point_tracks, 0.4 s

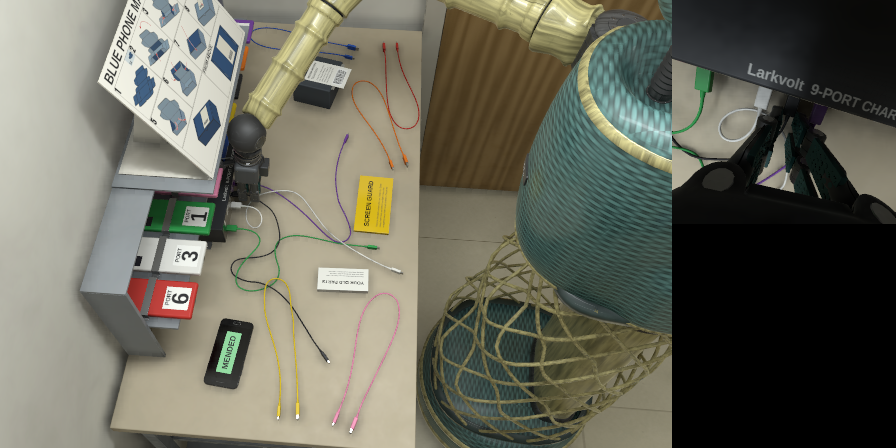R -217 -81 1644, -8 52 85, 7 -85 53, 15. Base. Camera 1396, 0 -52 -85
0: (247.3, 162.2, 1.542)
1: (247.8, 196.4, 1.635)
2: (249.8, 185.1, 1.653)
base: (0.000, 0.000, 0.000)

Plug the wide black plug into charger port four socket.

0: (246.3, 161.8, 1.541)
1: (246.4, 194.9, 1.636)
2: (248.0, 185.8, 1.650)
